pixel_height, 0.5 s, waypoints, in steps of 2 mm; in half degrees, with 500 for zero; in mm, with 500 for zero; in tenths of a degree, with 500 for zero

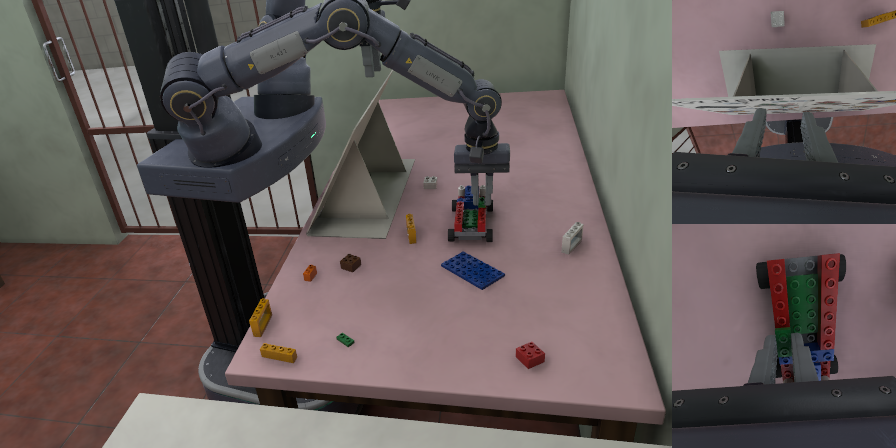R 239 608 1083, 0 100 0, -97 0 24, 15. L 39 360 1324, 0 100 0, -39 0 -92, 36. Base. Camera 1417, -7 50 86, 99 14 0

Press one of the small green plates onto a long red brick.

R481198405499500500486 L372068528 B500500500
